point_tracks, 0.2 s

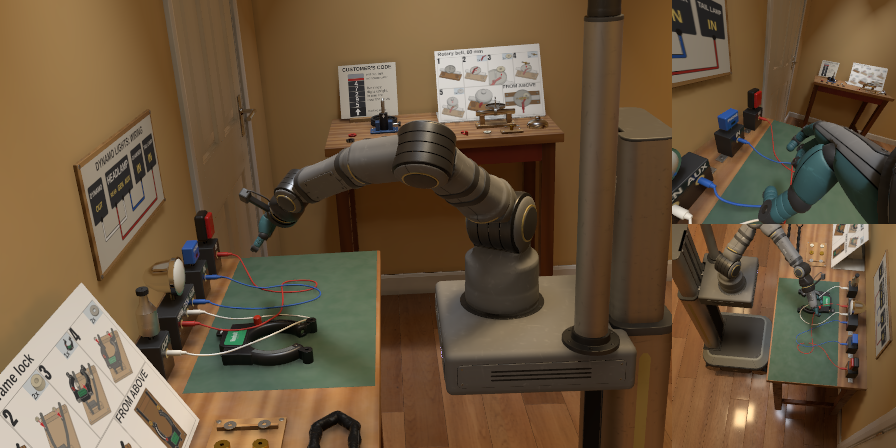R -163 42 1545, -50 78 38, 14 -36 92, 35, tips 13 7 93, 13 72 94, 6 37 62. Base. Camera 738, -8 -93 -35
0: (282.9, 196.7, 1.500)
1: (251.7, 248.8, 1.520)
2: (258.0, 238.3, 1.571)
3: (0.013, 0.007, 0.093)
4: (0.013, 0.072, 0.094)
5: (0.006, 0.037, 0.062)
base: (0.000, 0.000, 0.000)

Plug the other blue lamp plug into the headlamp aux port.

done
